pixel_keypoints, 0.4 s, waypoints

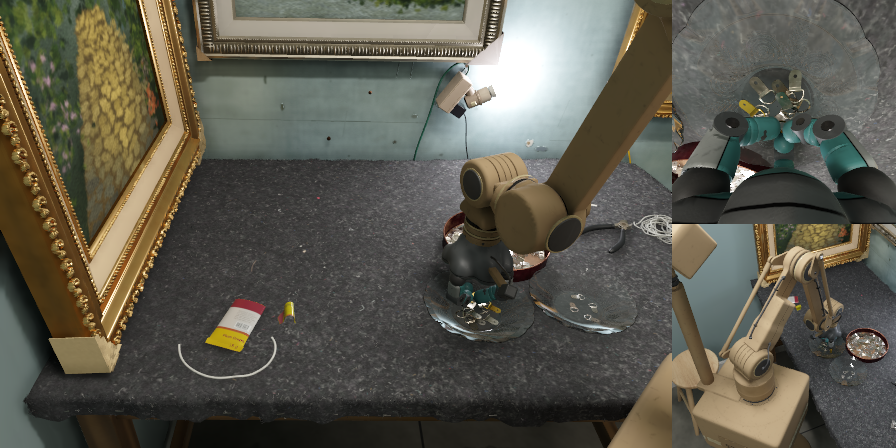R 221 117 894, -1 82 57, -95 -19 26, 7, tips 0 -16 111, 9 5 109, -14 8 112. Camera 626, 2 -82 -57

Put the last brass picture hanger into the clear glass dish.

R645515500642607499623600500t500499500i500500500m499500500
